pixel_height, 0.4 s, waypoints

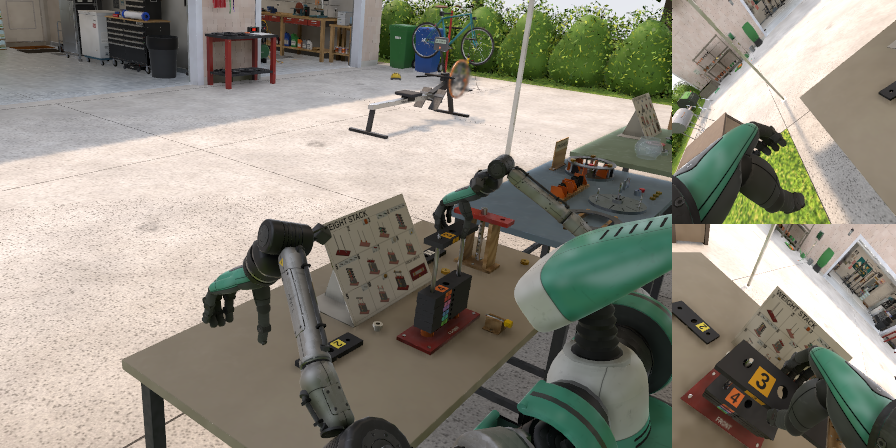R 341 608 1523, 2 100 -1, -83 2 56, 50, tips 15 13 124, 21 79 126, 4 78 125, -13 76 121, -27 74 109. L -124 544 892, 0 100 -1, 76 0 -65, 72, tips 15 -3 125, 21 -90 126, 4 -91 126, -13 -91 122, -28 -91 109. Base. Camera 907, 2 37 93, 100 -5 0

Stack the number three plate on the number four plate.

R447259216500500500485t501539488i499478495m500487496r500495499l500500500 L243325364500500500499t500500500i500499500m500500500r500500500l500499500 B500500500
